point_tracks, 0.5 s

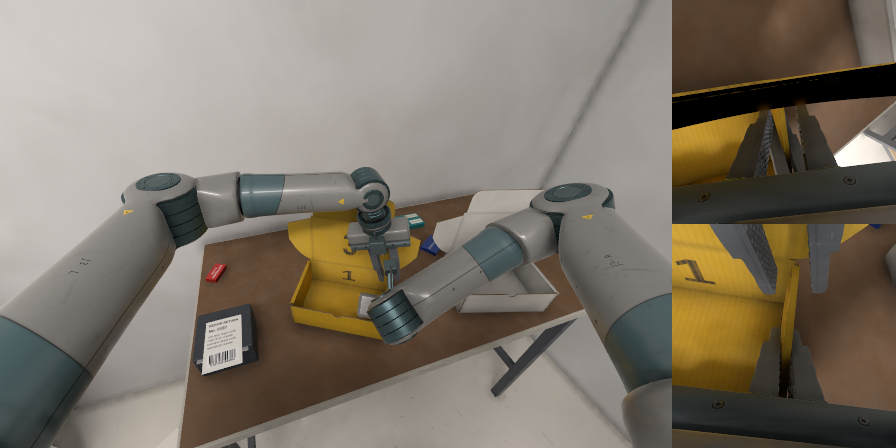R 132 208 678, 14 22 96, 98 13 -17, 9. L 133 127 655, 28 74 60, 94 -11 -31, 28. Base. Camera 616, 0 -79 -61
0: (388.3, 307.3, 0.562)
1: (380.2, 302.2, 0.680)
2: (391.3, 304.2, 0.675)
10: (379.5, 239.9, 0.582)
11: (398.0, 273.2, 0.647)
12: (378.5, 274.1, 0.662)
base: (0.000, 0.000, 0.000)

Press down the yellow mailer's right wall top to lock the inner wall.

0: (388.5, 307.3, 0.562)
1: (380.6, 302.2, 0.680)
2: (391.1, 304.0, 0.676)
10: (378.6, 240.0, 0.583)
11: (397.2, 273.2, 0.647)
12: (377.8, 274.0, 0.663)
